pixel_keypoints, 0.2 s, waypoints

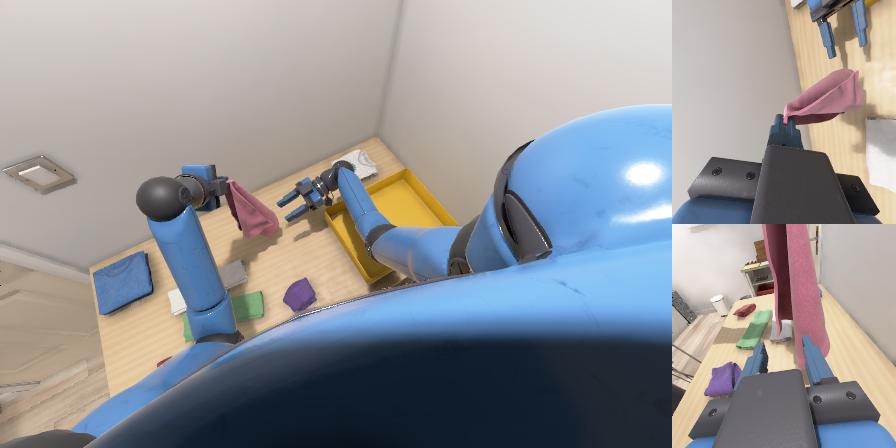R -164 -43 833, -83 55 3, -50 -77 38, 50. L -287 -105 641, -1 -29 96, 0 96 29, 3. Base. Camera 931, 0 -45 -89

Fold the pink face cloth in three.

R479448501454491501444467501 L361447500386445502385427498 B500500500
